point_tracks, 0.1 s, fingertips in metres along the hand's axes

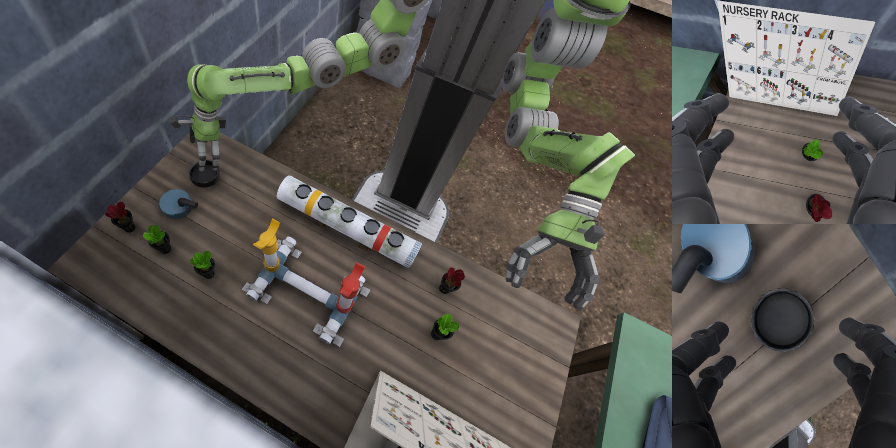R -391 -210 1138, -32 54 78, -37 -83 42, 97, tips 18 -56 146, 18 57 146, -18 57 146, -18 -56 146. L 392 121 724, -31 94 16, -94 -33 9, 97, tips 18 56 147, 18 -57 147, -18 -57 147, -18 57 147. Base. Camera 1825, 8 -49 -87
0: (204.6, 121.7, 1.044)
1: (207.1, 167.2, 1.113)
2: (198.0, 137.5, 1.162)
3 thumb: (0.018, -0.056, 0.146)
4 index: (0.018, 0.057, 0.146)
5 middle: (-0.018, 0.057, 0.146)
6 ring: (-0.018, -0.056, 0.146)
10: (569.6, 227.9, 0.705)
11: (512.8, 276.9, 0.729)
12: (574.8, 298.4, 0.718)
13 thumb: (0.018, 0.056, 0.147)
14 index: (0.018, -0.057, 0.147)
15 middle: (-0.018, -0.057, 0.147)
16 ring: (-0.018, 0.057, 0.147)
base: (0.000, 0.000, 0.000)

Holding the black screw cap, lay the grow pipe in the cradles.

0: (205.0, 126.1, 1.057)
1: (207.5, 170.8, 1.126)
2: (198.5, 141.2, 1.175)
3 thumb: (0.018, -0.057, 0.146)
6 ring: (-0.018, -0.057, 0.146)
10: (569.4, 227.9, 0.705)
11: (512.5, 276.9, 0.730)
12: (574.8, 298.5, 0.718)
